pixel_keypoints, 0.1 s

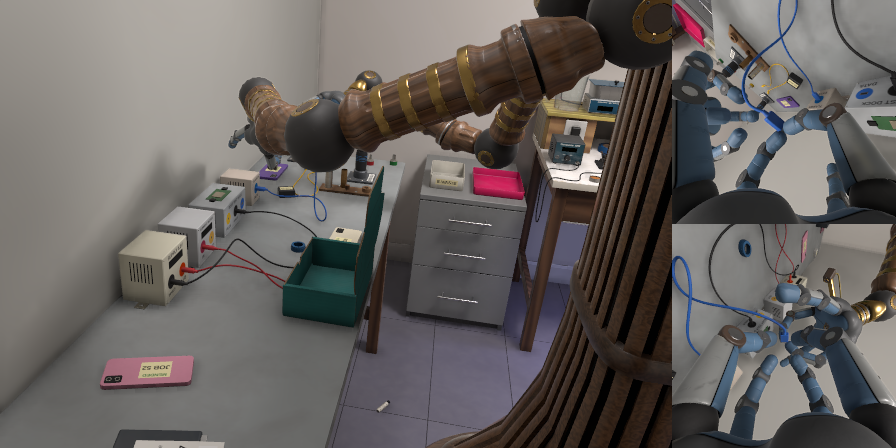R -79 -225 1551, -61 61 -50, -56 -78 -27, 35, tips 0 -27 179, 27 0 179, 0 27 178, -28 0 179. L -145 -194 1528, 7 27 96, -12 96 -26, 1, tips 0 12 164, 124 0 173, 0 -9 160, -124 0 173. Base. Camera 1465, 5 -91 -42

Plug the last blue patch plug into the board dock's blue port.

R497336500474382499464360501t500500501i500500500m500500500r500500500 L435357500442390501444383499t500495496i500500500m500502499r501500500 B500500500
